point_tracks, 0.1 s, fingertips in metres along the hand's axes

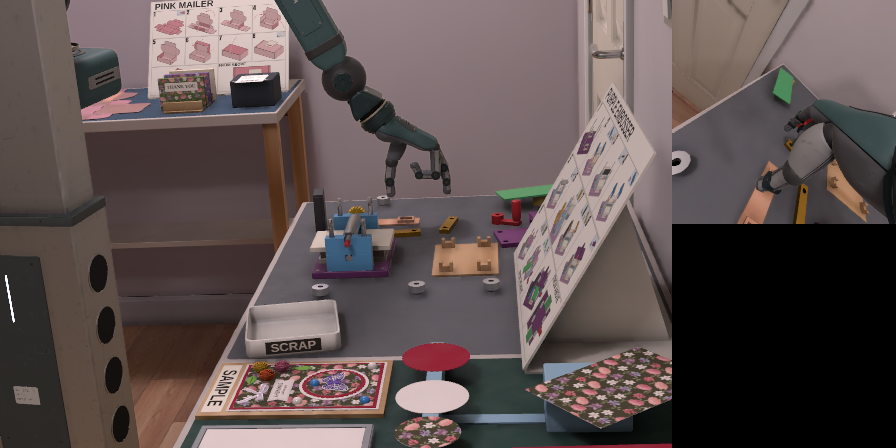R 145 -62 1962, 9 94 33, 99 -5 -12, 56, tips 15 -2 124, 16 95 125, 6 43 74. Base. Camera 591, -8 -95 -30
0: (413.6, 121.0, 1.923)
1: (396.3, 188.7, 1.967)
2: (439.8, 186.3, 1.958)
3 thumb: (0.015, -0.002, 0.124)
4 index: (0.016, 0.095, 0.125)
5 middle: (0.006, 0.043, 0.074)
base: (0.000, 0.000, 0.000)

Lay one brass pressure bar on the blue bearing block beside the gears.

0: (413.8, 121.1, 1.923)
1: (396.5, 188.7, 1.967)
2: (439.8, 186.4, 1.958)
4 index: (0.016, 0.096, 0.125)
base: (-0.054, -0.001, 0.027)
